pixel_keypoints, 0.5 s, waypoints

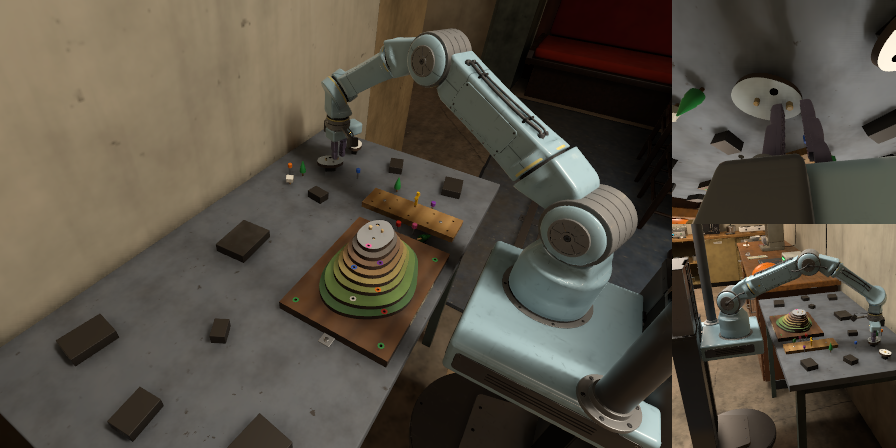R 0 -203 1173, -4 77 64, 78 -37 50, 17. Base. Camera 1445, 5 -77 -64

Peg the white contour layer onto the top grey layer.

R501340503494399503504395503
